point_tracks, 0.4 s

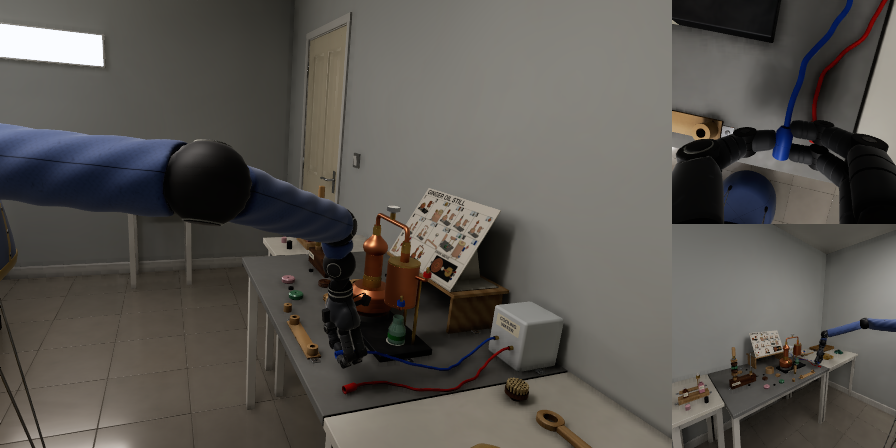R 18 339 1125, 4 93 35, 48 29 -83, 11, tips 0 -19 158, 15 15 159, -15 14 158. Base. Camera 656, 7 -97 -23
0: (340.6, 315.6, 1.083)
1: (339.3, 353.0, 1.138)
2: (345.3, 359.6, 1.112)
3: (0.000, -0.019, 0.158)
4: (0.015, 0.015, 0.159)
5: (-0.015, 0.014, 0.158)
base: (0.000, 0.000, 0.000)

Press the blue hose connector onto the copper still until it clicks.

0: (349.0, 311.4, 1.034)
1: (354.8, 343.2, 1.107)
2: (359.9, 347.6, 1.092)
3: (0.000, 0.008, 0.139)
4: (0.015, -0.007, 0.146)
5: (-0.015, -0.007, 0.146)
